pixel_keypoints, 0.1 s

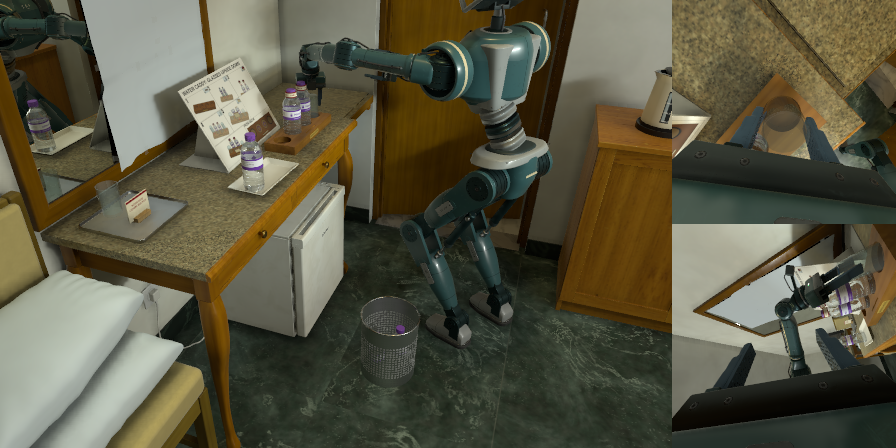R 135 -635 2172, -89 -3 -45, -16 96 24, 85. L -100 -482 2185, -2 75 66, 99 -9 13, 57. Base. Camera 1580, 0 -85 -53

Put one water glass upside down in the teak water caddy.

R558266500535239500531279500 L474278501483319501467321502 B500500500
